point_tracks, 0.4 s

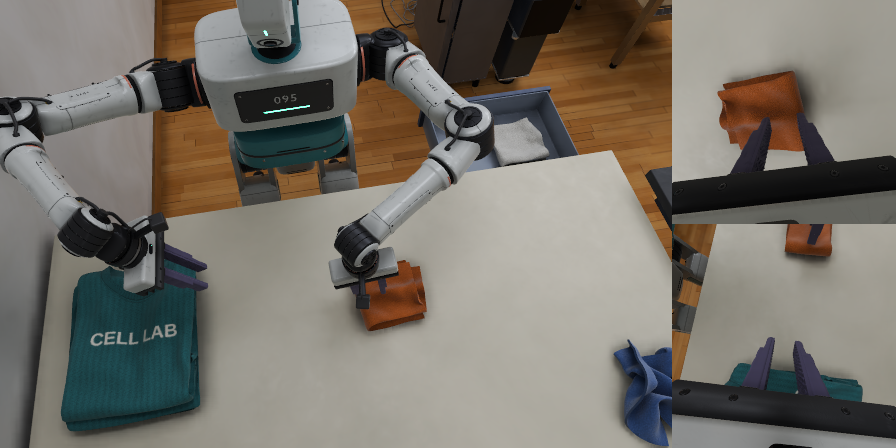R -273 104 942, 43 35 83, 17 87 -46, 30. L 77 147 1052, 16 43 89, -97 23 7, 42. Base. Camera 1871, -2 -46 -89
0: (152.9, 257.8, 0.843)
1: (197.7, 263.8, 0.954)
2: (198.6, 287.1, 0.931)
10: (363.8, 270.8, 0.946)
11: (356.0, 292.1, 1.054)
12: (383.0, 286.1, 1.050)
base: (0.000, 0.000, 0.000)

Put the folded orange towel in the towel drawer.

0: (153.0, 257.8, 0.843)
1: (197.9, 263.7, 0.954)
2: (198.7, 287.0, 0.931)
10: (352.9, 274.9, 0.953)
11: (349.9, 295.0, 1.063)
12: (376.4, 288.5, 1.055)
